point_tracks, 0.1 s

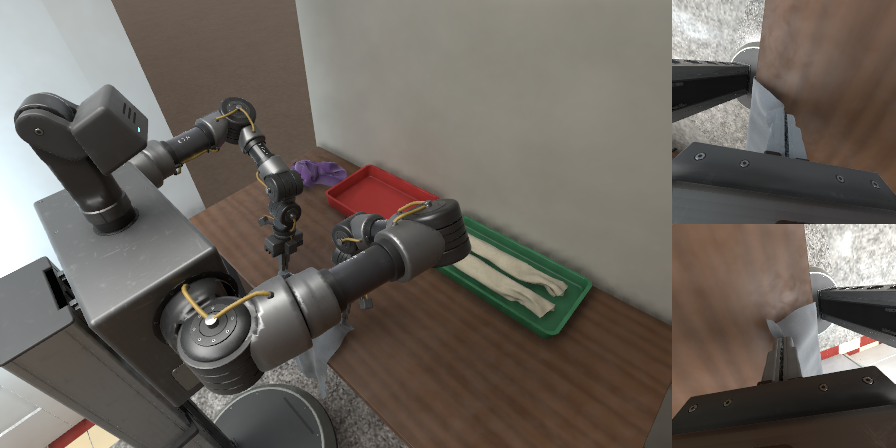R 18 256 970, -10 83 55, -73 32 -61, 2. L -165 132 1123, -10 83 55, 72 -32 61, 2. Base. Camera 1755, -9 -72 -68
0: (346.4, 284.3, 0.905)
1: (344.3, 314.9, 0.977)
2: (338.6, 318.7, 0.963)
10: (283.3, 233.9, 1.057)
11: (285.4, 263.6, 1.129)
12: (279.8, 266.3, 1.116)
base: (0.000, 0.000, 0.000)

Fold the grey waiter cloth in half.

0: (349.3, 281.7, 0.909)
1: (347.9, 311.9, 0.983)
2: (341.8, 316.1, 0.969)
10: (286.3, 231.9, 1.062)
11: (288.8, 261.1, 1.136)
12: (283.1, 263.9, 1.122)
